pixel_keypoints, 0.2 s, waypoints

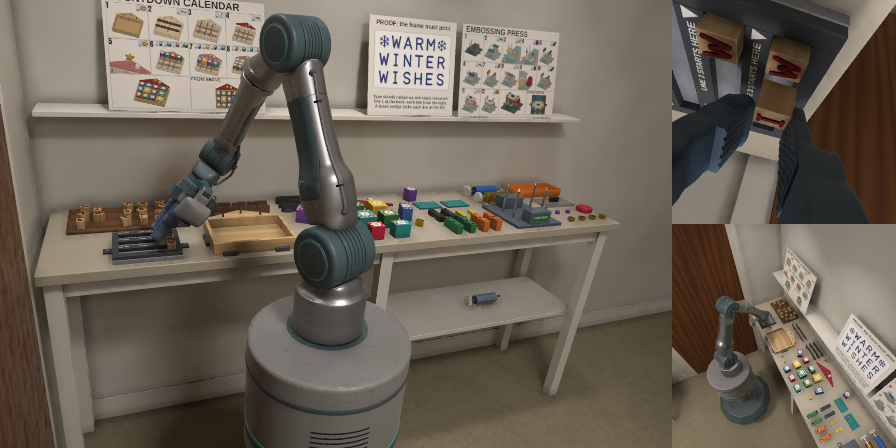R -436 27 1257, -63 77 8, 37 39 -84, 23. Base. Camera 609, 9 -92 -38

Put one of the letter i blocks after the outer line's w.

R352464504322516501323525507 B500500500
